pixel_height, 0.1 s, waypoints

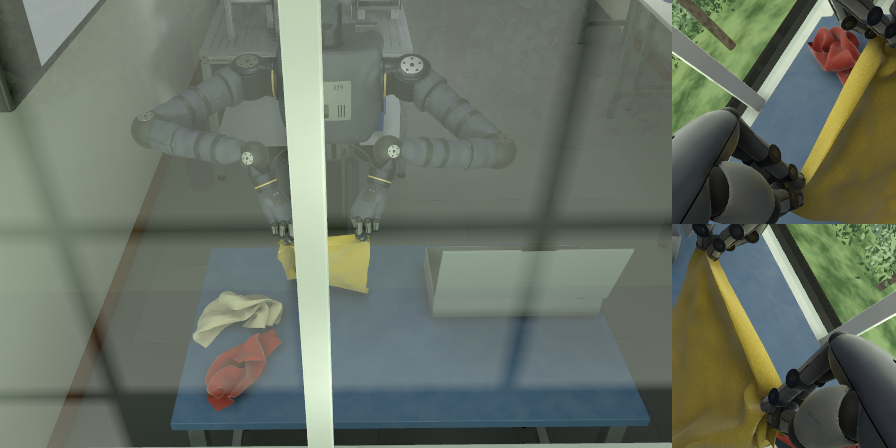R -135 1043 1325, 0 100 1, 62 1 -79, 0, tips 15 41 124, 26 46 124, 6 49 125, -10 43 56, -22 42 51. L 47 1036 1320, 0 100 0, 50 0 87, 0, tips 15 -37 125, 24 -47 125, 5 -45 124, -10 -43 56, -22 -42 51. Base. Camera 1272, -1 60 80, 100 2 0

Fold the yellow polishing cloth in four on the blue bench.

R306238271499505500501t504529486i494490495m498487492r500500500l500500500 L383234278500498500500t504467485i495513494m499512493r500500500l500500500 B500500500
